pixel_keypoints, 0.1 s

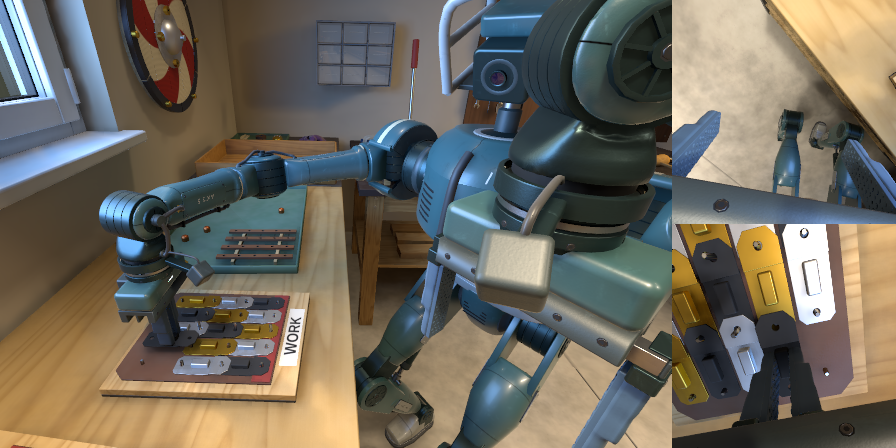R -268 174 531, -2 89 46, -2 46 -89, 11. L 120 107 244, -2 89 46, -58 -39 72, 110. Base. Camera 455, 2 -89 -46

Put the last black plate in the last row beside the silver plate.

R316570502337654493331668511 L712501500 B500500500
